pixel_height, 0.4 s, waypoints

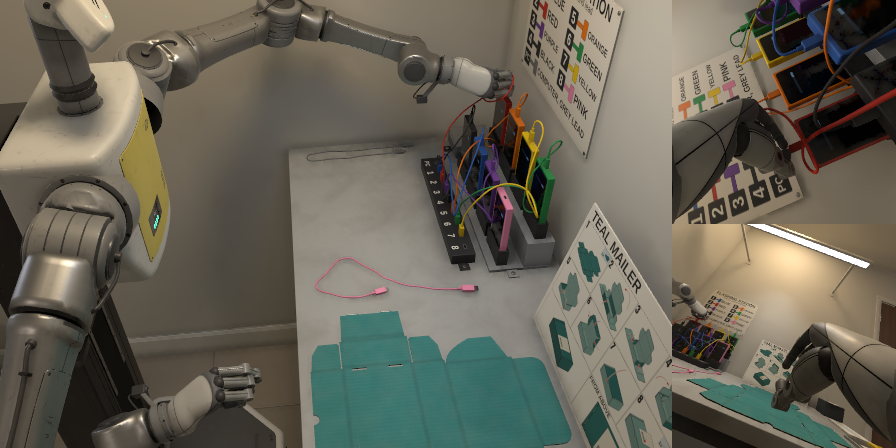R -176 926 663, 81 44 38, 47 -88 2, 9, tips 17 33 122, 18 68 124, 7 47 81, -11 44 71. L 373 757 1378, 81 25 53, -55 2 83, 0, tips 18 -42 121, 20 -60 122, 7 -47 75, -11 -45 67. Base. Camera 1025, -3 65 76, 100 4 0

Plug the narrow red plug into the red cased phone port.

R254385099501500500501t500500500i500500500m500500500r500500500 L499082275499500501506t499506501i499492501m500500504r500502504 B500500500
